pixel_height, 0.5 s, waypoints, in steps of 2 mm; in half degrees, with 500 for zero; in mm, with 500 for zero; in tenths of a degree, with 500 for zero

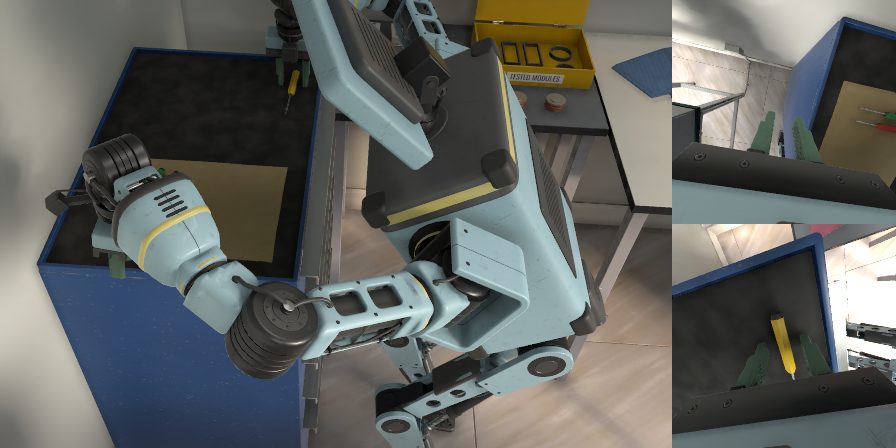R -72 985 1361, 0 100 0, 99 0 -12, 45. L -313 875 725, -17 99 1, 7 1 100, 26. Base. Camera 1961, 2 73 68, 100 -3 0

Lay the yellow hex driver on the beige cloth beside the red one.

R292080486499500500464 L120261543
